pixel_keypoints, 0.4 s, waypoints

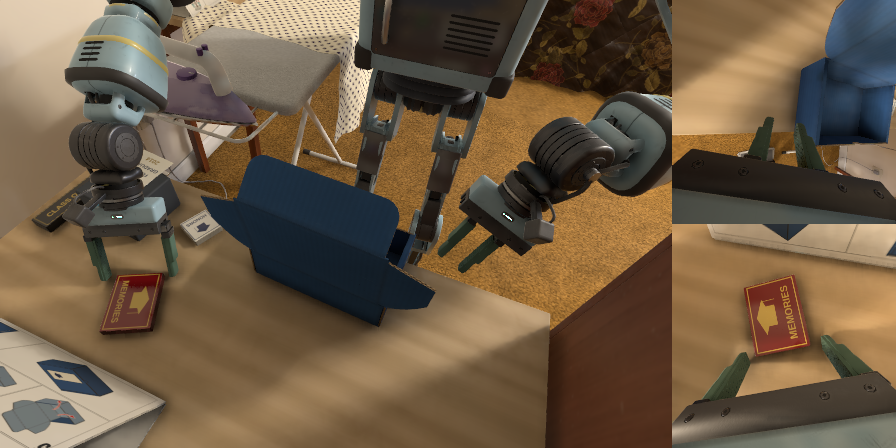R -332 78 622, 1 92 39, -100 5 -8, 99. L 187 51 576, -50 66 55, -79 -61 2, 30. Base. Camera 565, 4 -63 -78

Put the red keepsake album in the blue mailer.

R288467500331565498277569502 L676467501 B500500500
